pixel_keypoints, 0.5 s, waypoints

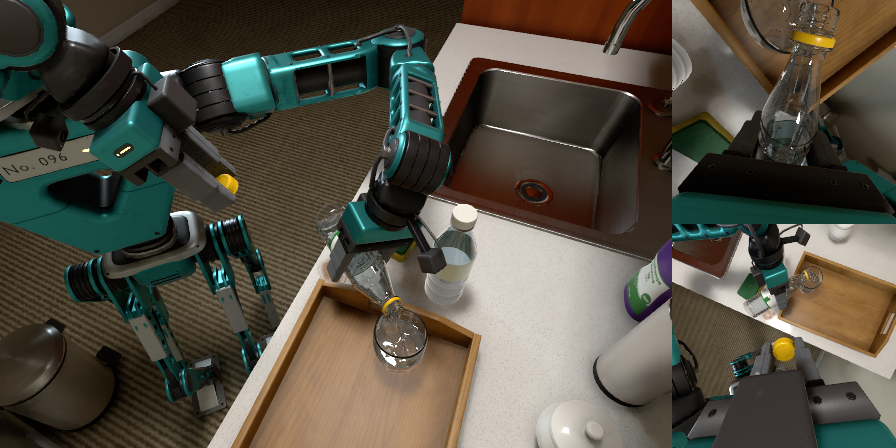R -125 -42 435, 49 50 71, 15 76 -63, 30. L 27 64 611, -31 64 70, -88 9 -47, 56. Camera 616, -6 -62 -78

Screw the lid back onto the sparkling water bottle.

R286323498383431478382451523 L541468520496568502538560491
